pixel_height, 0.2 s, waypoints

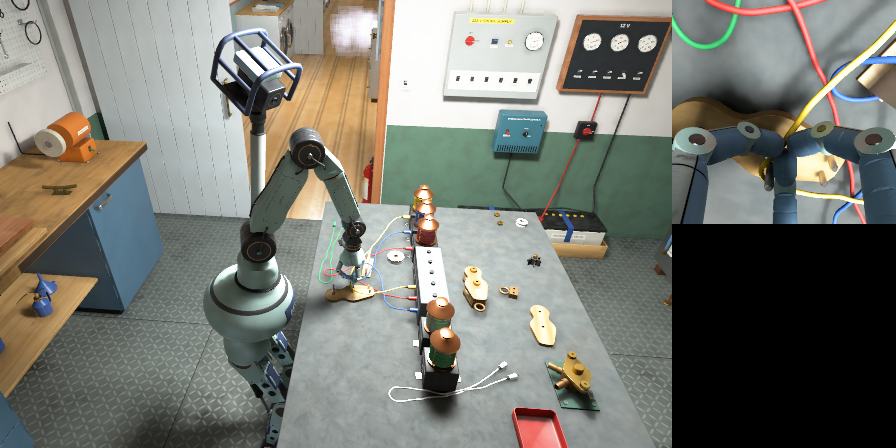R 71 1147 1300, 0 100 0, 100 0 -5, 4, tips 0 -9 133, 9 6 132, -8 6 133. Base. Camera 1196, 1 57 82, 100 -1 0

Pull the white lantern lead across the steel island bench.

R350274071500500500496t500503498i497498498m504497497 B500500500
